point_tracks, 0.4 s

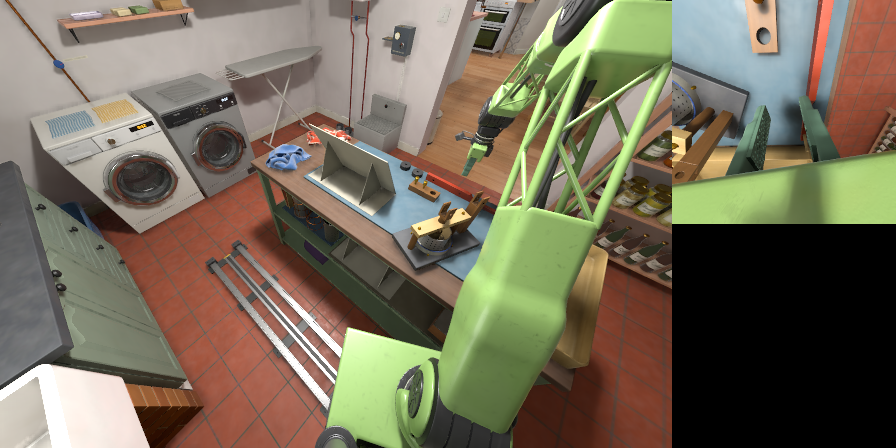R 536 -216 930, 0 63 77, 49 -67 55, 38. Base. Camera 766, 0 -63 -78
0: (478.4, 144.9, 0.837)
1: (463.0, 174.9, 0.914)
2: (465.4, 167.3, 0.946)
base: (0.000, 0.000, 0.000)

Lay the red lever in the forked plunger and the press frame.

0: (475.4, 149.6, 0.913)
1: (459.7, 176.3, 0.992)
2: (465.1, 170.4, 1.019)
